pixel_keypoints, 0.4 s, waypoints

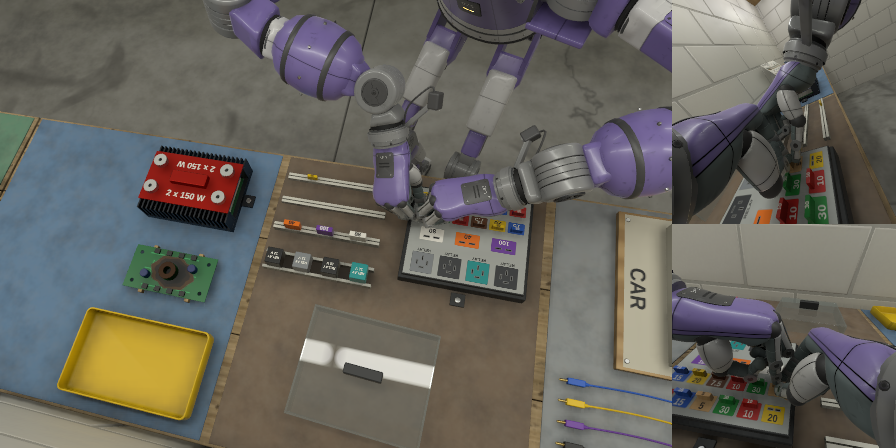R 147 -21 840, 54 49 68, -36 87 -35, 0, tips 15 39 123, 16 55 125, 7 45 63, -11 43 56. L 160 -21 830, -28 32 90, 95 -1 30, 0, tips 21 -44 81, 17 -49 125, 6 -43 74, -10 -40 66. Base. Camera 827, -9 -37 -92

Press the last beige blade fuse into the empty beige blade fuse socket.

R552423499585474499582489499t502501500i501495498m500500501r501500502 L628446517598484516588485516t500500500i501503499m500500499r500500500 B500500500
